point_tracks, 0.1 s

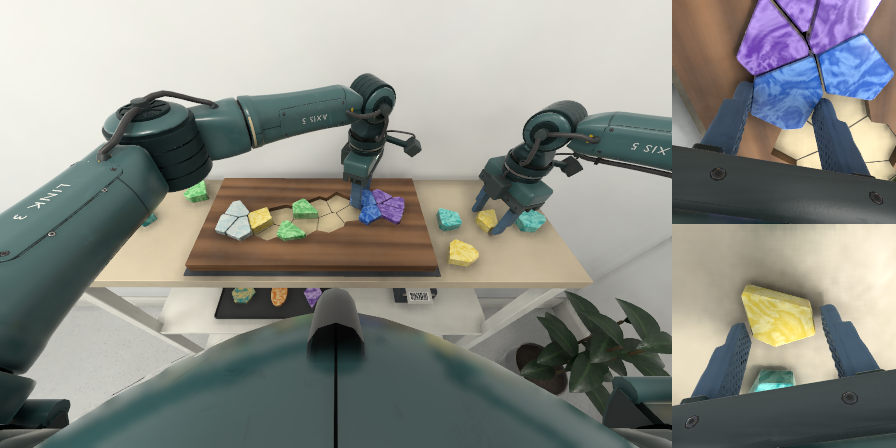R 329 -14 533, 0 64 77, 27 74 -62, 57. L 57 -68 557, 0 64 77, -41 70 -58, 49. Base. Head 0 50. Camera 423, 0 -64 -77
0: (519.1, 172.3, 0.441)
1: (476.0, 204.3, 0.556)
2: (499.4, 230.1, 0.509)
10: (365.1, 146.6, 0.465)
11: (354.5, 203.0, 0.537)
12: (365.3, 183.8, 0.577)
base: (0.000, 0.000, 0.000)
head: (-0.001, 0.872)

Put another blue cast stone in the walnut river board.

0: (518.8, 171.8, 0.441)
1: (478.2, 206.8, 0.552)
2: (496.8, 227.0, 0.514)
10: (365.0, 146.6, 0.465)
11: (353.2, 205.3, 0.533)
12: (366.3, 181.9, 0.581)
